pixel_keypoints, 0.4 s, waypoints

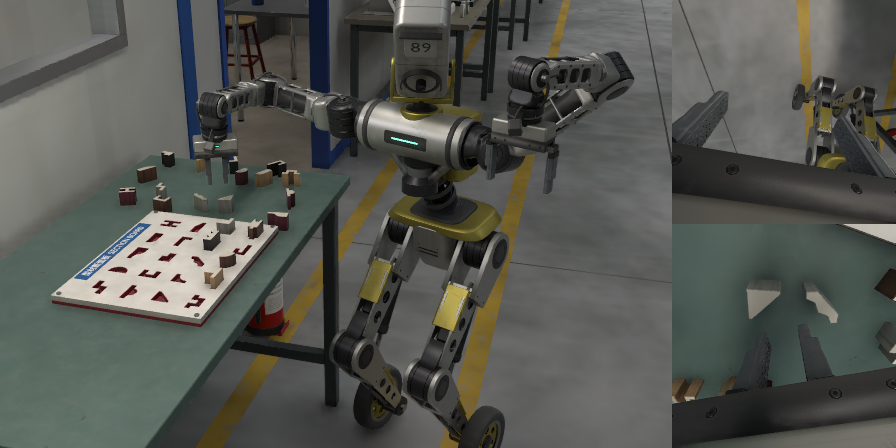R -312 -119 2193, -2 85 52, -98 9 -18, 30. L 356 -86 1620, 1 91 42, -80 -25 55, 110. Base. Camera 907, -1 -91 -42

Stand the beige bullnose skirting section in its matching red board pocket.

R397354537411413533393410543 L686345500
